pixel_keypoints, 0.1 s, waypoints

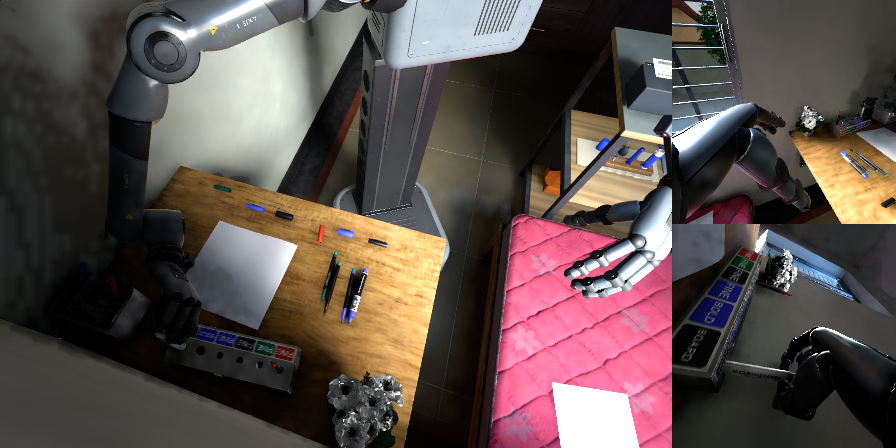R -301 204 613, -29 91 -29, 87 13 -47, 4, tips 17 29 108, 25 56 109, 6 44 69, -13 41 60. L 365 35 541, -62 34 71, 34 -70 62, 96, tips 17 13 122, 29 -106 123, 6 -107 125, -18 -107 121. Base. Camera 754, -1 -51 -86

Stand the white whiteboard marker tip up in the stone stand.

R356576507324672505331677510t501504498i500497499m500500500r500500499 L838493502732493501740578500m500500500 B500500499
